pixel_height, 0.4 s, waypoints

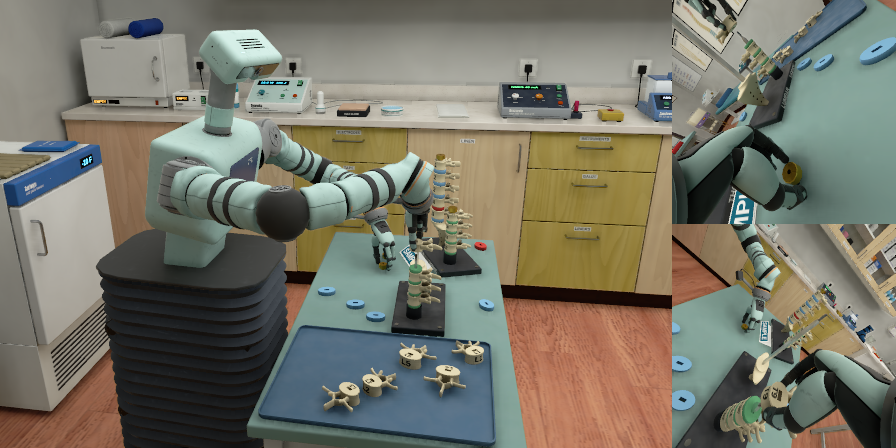R 167 526 1241, 0 100 0, 40 0 92, 17, tips 12 19 104, 12 59 105, 6 37 53. L 118 709 1526, 0 100 0, -53 0 85, 21, tips 13 -16 104, 13 -62 105, 5 -37 62. Base. Camera 724, 0 36 93, 100 1 0

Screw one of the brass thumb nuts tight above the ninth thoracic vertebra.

R416245190501505501485t501517495i502482495m500500501 L382263015500500500501t500500500i500500500m500500500 B500500500
